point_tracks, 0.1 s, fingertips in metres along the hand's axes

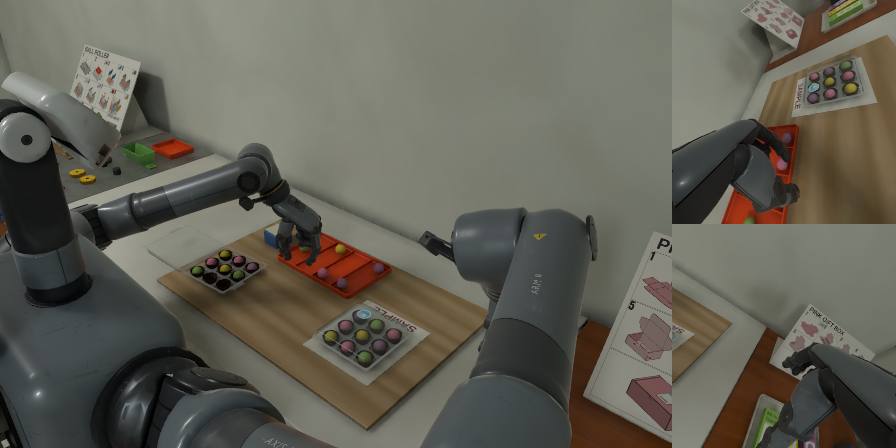R 234 155 756, 0 87 49, 81 -28 52, 96, tips 17 -13 122, 29 106 123, 6 107 125, -18 107 121. L -78 68 1238, -9 85 51, -99 -13 4, 17, tips 16 -23 124, 26 -70 125, 6 -44 75, -13 -40 67. Camera 750, -1 -87 -49
0: (529.9, 264.4, 0.698)
1: (484.4, 359.9, 0.726)
2: (542.5, 325.2, 0.786)
3 thumb: (0.017, -0.013, 0.122)
4 index: (0.029, 0.106, 0.123)
5 middle: (0.006, 0.107, 0.125)
6 ring: (-0.018, 0.107, 0.121)
10: (301.9, 205.9, 1.177)
11: (289.7, 253.6, 1.239)
12: (306.8, 256.0, 1.238)
13 thumb: (0.016, -0.023, 0.124)
14 index: (0.026, -0.070, 0.125)
15 middle: (0.006, -0.044, 0.075)
16 ring: (-0.013, -0.040, 0.067)

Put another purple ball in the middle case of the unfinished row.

0: (530.2, 264.7, 0.698)
1: (484.6, 360.1, 0.726)
2: (542.6, 325.4, 0.786)
10: (327.9, 209.9, 1.169)
11: (314.4, 256.8, 1.234)
12: (331.4, 260.1, 1.230)
14 index: (0.025, -0.070, 0.125)
